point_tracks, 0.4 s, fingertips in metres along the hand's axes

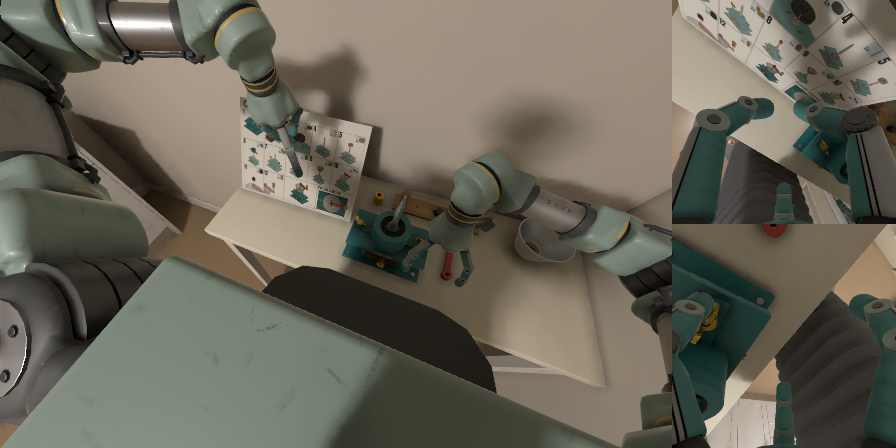R 237 95 551, -7 71 70, -28 65 -70, 126, tips 0 -73 146, 61 35 147, -61 35 147. L -116 -207 531, 6 23 97, 65 -74 14, 78, tips 0 19 146, 17 -10 147, -90 -52 134. Base. Camera 641, 0 -53 -85
0: (452.6, 227.2, 0.468)
1: (430.6, 240.4, 0.603)
2: (431.8, 286.8, 0.500)
3 thumb: (0.000, -0.073, 0.146)
4 index: (0.061, 0.035, 0.147)
5 middle: (-0.061, 0.035, 0.147)
10: (268.3, 96.2, 0.414)
11: (300.1, 121.6, 0.537)
12: (271.7, 150.3, 0.524)
13 thumb: (0.000, 0.019, 0.146)
14 index: (0.017, -0.010, 0.147)
15 middle: (-0.090, -0.052, 0.134)
base: (0.000, 0.000, 0.000)

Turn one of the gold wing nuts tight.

0: (437.6, 231.7, 0.463)
1: (418.9, 244.5, 0.596)
2: (417.6, 291.3, 0.495)
3 thumb: (0.000, -0.069, 0.147)
10: (268.4, 96.2, 0.414)
11: (300.2, 121.6, 0.537)
12: (271.8, 150.4, 0.523)
